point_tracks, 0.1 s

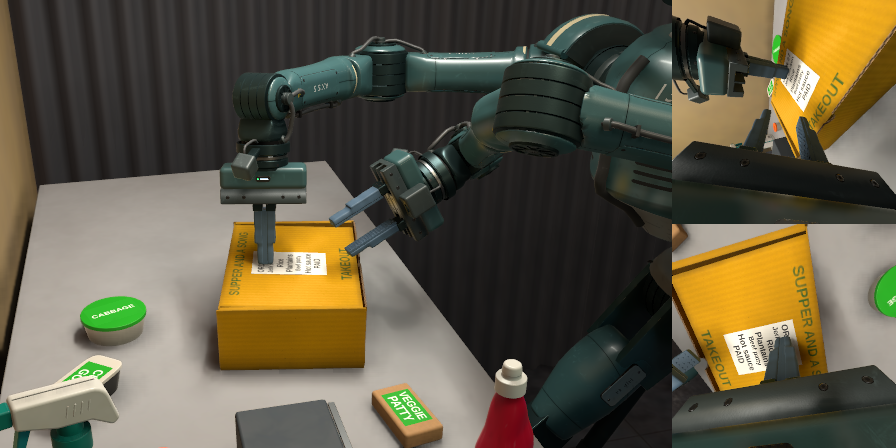R -95 40 1095, 0 97 23, -100 1 -4, 0. L 15 12 1073, -83 53 -17, 45 82 37, 37. Base. Camera 577, 0 -92 -40
0: (262.7, 164.6, 1.067)
1: (272.0, 253.0, 1.095)
2: (257.1, 253.1, 1.094)
10: (420.9, 184.7, 1.093)
11: (356.0, 249.6, 1.083)
12: (336.9, 214.6, 1.062)
base: (0.000, 0.000, 0.000)

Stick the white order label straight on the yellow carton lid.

0: (273.0, 157.8, 1.064)
1: (282.3, 246.6, 1.092)
2: (267.3, 246.8, 1.091)
10: (431.3, 182.0, 1.048)
11: (366.3, 254.3, 1.040)
12: (341.8, 209.1, 1.015)
